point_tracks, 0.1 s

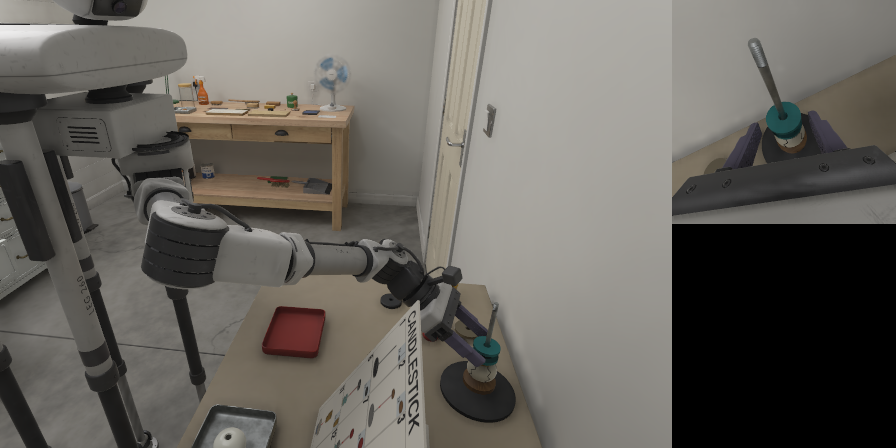R 257 217 707, 74 67 -5, -41 40 -82, 66. Base. Camera 617, 0 -90 -44
0: (427.1, 298.5, 0.713)
1: (480.0, 328.7, 0.742)
2: (474.6, 359.8, 0.672)
base: (0.000, 0.000, 0.000)

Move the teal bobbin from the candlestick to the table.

0: (432.5, 302.3, 0.710)
1: (485.5, 332.4, 0.740)
2: (480.6, 364.0, 0.669)
